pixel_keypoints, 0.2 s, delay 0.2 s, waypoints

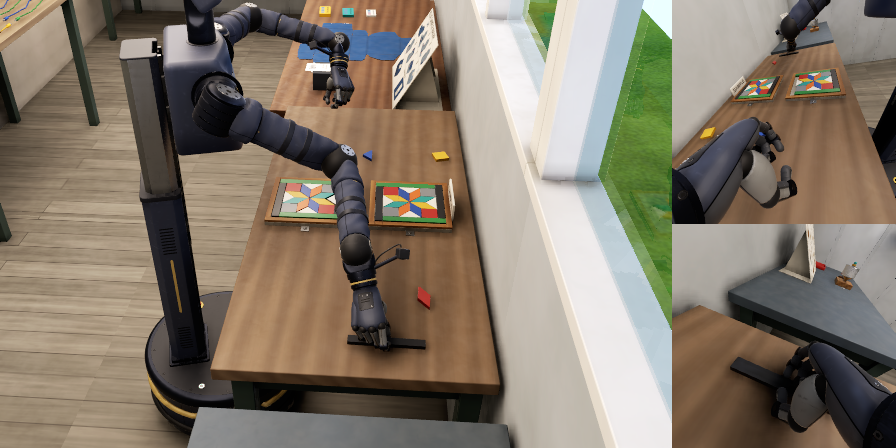R 116 267 1506, 34 80 50, -8 55 -83, 7, tips 18 30 106, 18 62 108, 7 43 71, -10 40 62, -21 39 56. L -21 -388 2235, -33 87 36, -43 -48 77, 12, tips 17 -28 107, 18 -66 108, 6 -43 74, -10 -40 66, -21 -39 59. Base. Camera 1095, 0 -81 -58

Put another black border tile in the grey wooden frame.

R535566461552625461552634464t500502499i501495498m500501496r500501497l500502497 L504274500491322502496329498t500500500i500500501m500500499r500500500l500500500 B499500500
